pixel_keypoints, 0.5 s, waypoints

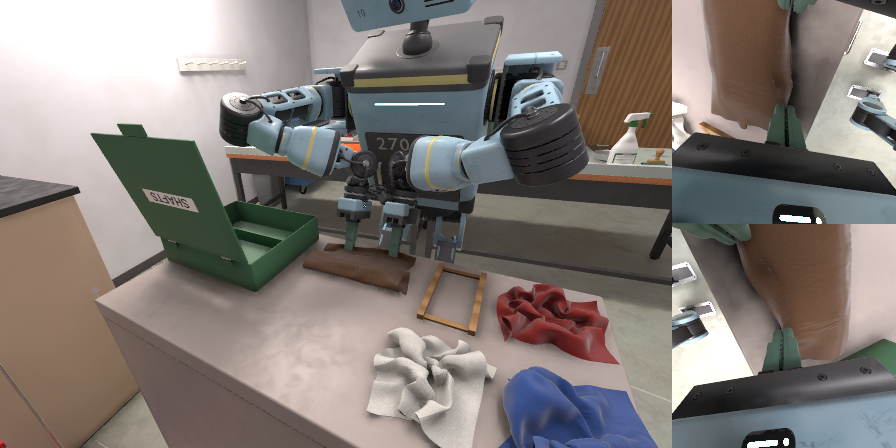R 36 56 795, -13 98 12, -46 5 -89, 2. L 144 69 758, -13 99 11, 47 -3 88, 2. Base. Camera 420, -5 -90 -44

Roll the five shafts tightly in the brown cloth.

R520461507517528511512530502 L565467503559538509555540500
